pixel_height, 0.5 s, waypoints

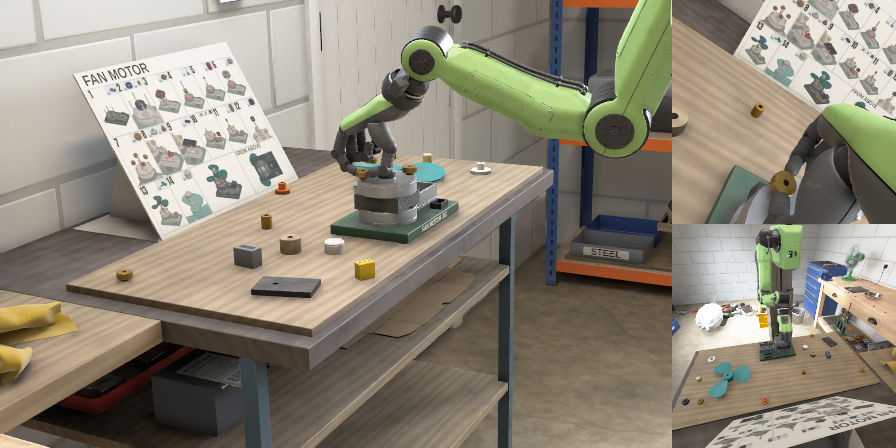R 30 392 1542, 0 100 0, -83 0 56, 10, tips 19 30 106, 17 65 108, 6 44 70, -10 42 62. Base. Camera 491, -1 29 96, 100 4 0

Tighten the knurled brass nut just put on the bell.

R364177099500500500497t485502500i513497500m500500499r500500500 B500500500
